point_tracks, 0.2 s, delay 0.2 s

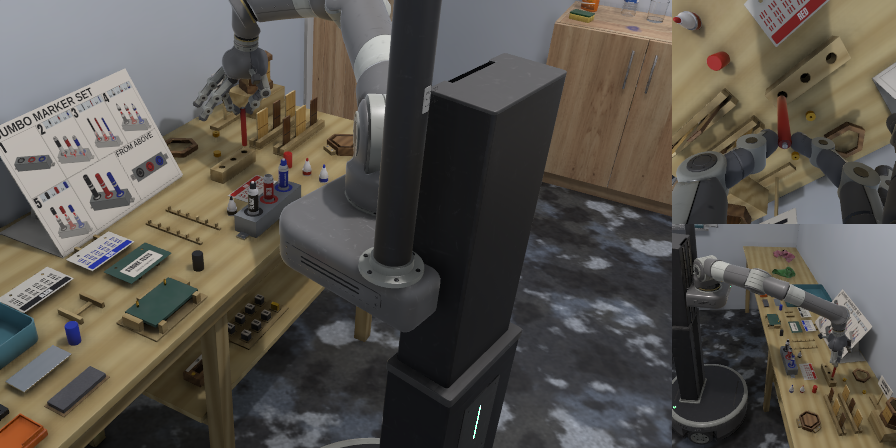R -241 -304 1817, -13 73 67, -94 13 -32, 10, tips 0 -17 176, 30 108 169, 0 16 178, -30 111 168. Camera 1717, 4 -84 -55
0: (244.0, 64.8, 1.736)
1: (247.7, 105.2, 1.822)
2: (236.2, 106.1, 1.812)
3: (0.000, -0.017, 0.176)
4: (0.030, 0.108, 0.169)
5: (0.000, 0.016, 0.178)
6: (-0.030, 0.111, 0.168)

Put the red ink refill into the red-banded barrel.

0: (248.9, 51.4, 1.669)
1: (249.9, 94.4, 1.751)
2: (242.1, 95.1, 1.744)
3: (0.000, -0.013, 0.174)
4: (0.030, 0.104, 0.172)
5: (0.000, 0.009, 0.175)
6: (-0.030, 0.106, 0.171)
